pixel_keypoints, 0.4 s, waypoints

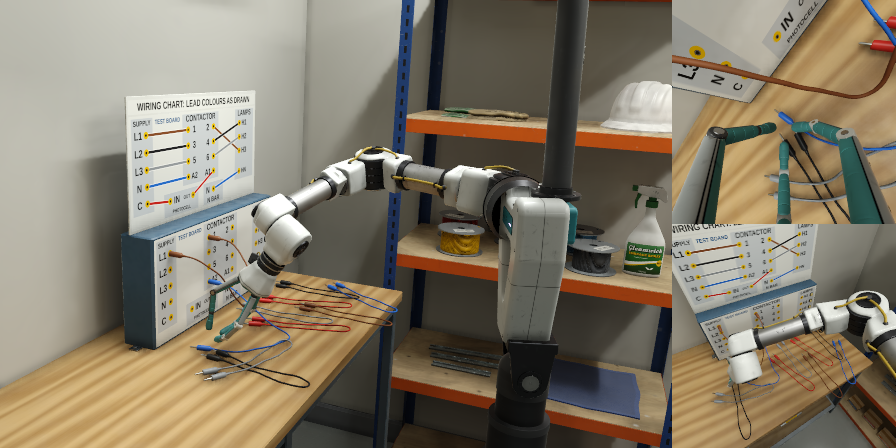R -275 249 1517, -60 75 28, 78 62 2, 28, tips 0 -20 199, 17 10 200, -18 10 200. Base. Camera 1525, 5 -97 -24

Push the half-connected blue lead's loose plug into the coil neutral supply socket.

R408605503372652503386668502t500500500i501501500m500500500 B500500500
